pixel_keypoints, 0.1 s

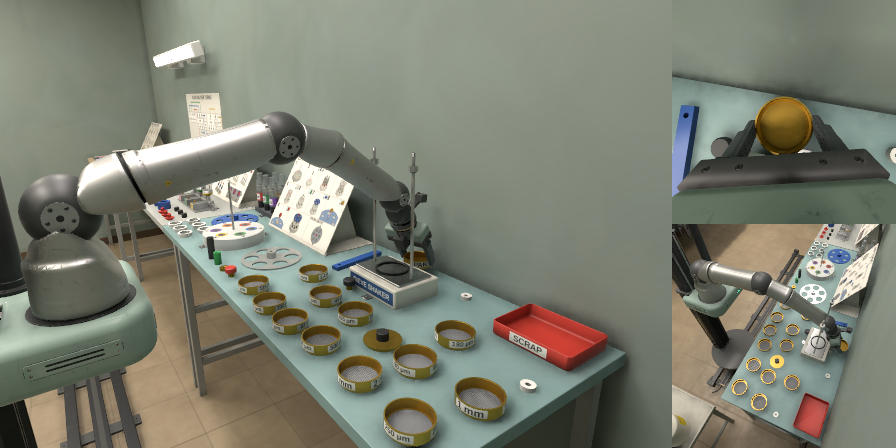R 224 90 1223, 37 71 60, 74 17 -65, 78. Base. Camera 500, -3 -96 -29

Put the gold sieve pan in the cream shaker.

R570480484569523483596534486
